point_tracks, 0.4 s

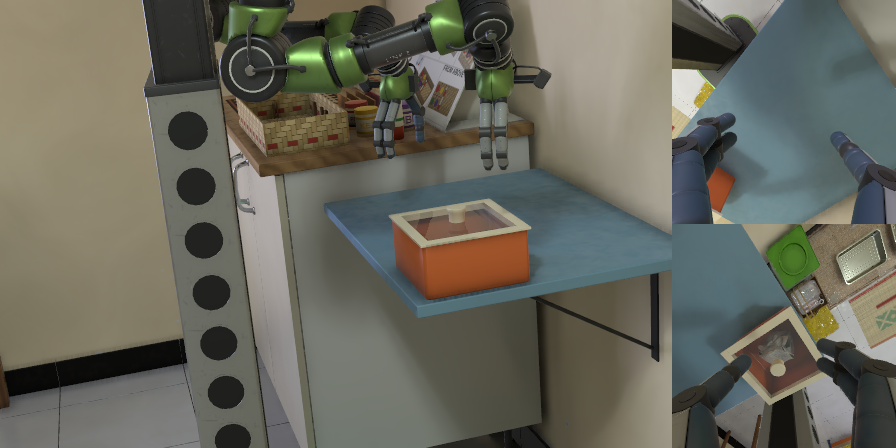R 255 -112 1626, 10 95 29, -26 31 -92, 71, tips 0 -45 145, 12 43 146, -12 43 147. L 131 -158 2018, 10 95 29, 60 -29 75, 104, tips 0 61 145, 12 -60 147, -12 -60 147. Base. Camera 611, -10 -95 -30
0: (493.9, 75.0, 1.591)
1: (501.3, 144.3, 1.667)
2: (494.5, 158.5, 1.584)
3: (0.000, -0.045, 0.145)
4: (0.012, 0.043, 0.146)
5: (-0.012, 0.043, 0.147)
10: (397.1, 80.1, 1.983)
11: (419.4, 134.1, 2.065)
12: (384.5, 149.0, 1.972)
13: (0.000, 0.061, 0.145)
14: (0.012, -0.060, 0.147)
15: (-0.012, -0.060, 0.147)
base: (0.000, 0.000, 0.000)

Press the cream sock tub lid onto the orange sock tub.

0: (496.2, 74.2, 1.588)
1: (503.7, 143.6, 1.665)
2: (497.1, 157.8, 1.582)
3: (0.000, -0.045, 0.146)
4: (0.012, 0.044, 0.146)
10: (397.0, 80.1, 1.983)
11: (419.3, 134.1, 2.065)
12: (384.3, 149.1, 1.972)
13: (0.000, 0.062, 0.146)
